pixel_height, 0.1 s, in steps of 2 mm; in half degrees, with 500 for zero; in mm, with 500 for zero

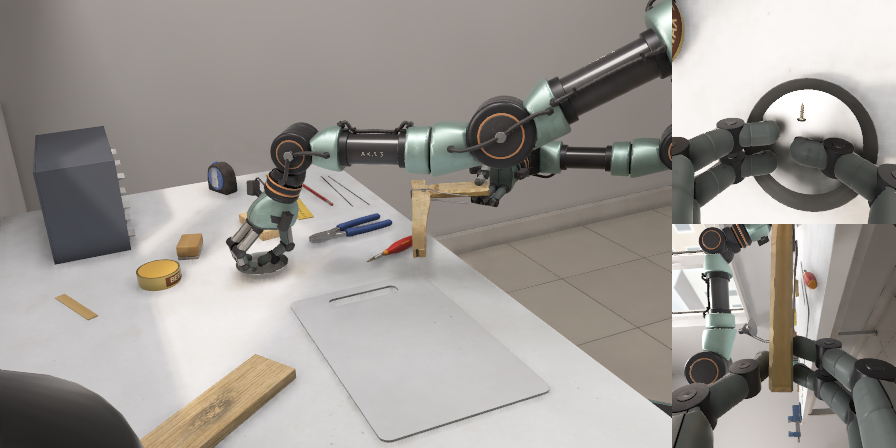R 258 485 1295, -59 -1 -81, 0 100 -1, 9, tips 0 -14 145, 12 12 146, -12 11 146. L -171 529 1088, -39 91 10, 76 26 60, 7, tips 0 13 129, 12 -11 131, -12 -11 131. Camera 1302, -2 39 92, 100 6 0

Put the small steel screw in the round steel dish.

R479187409500500500491t500525486i500482492m500483493 L255260391500500500501t500500500i500500500m500500500
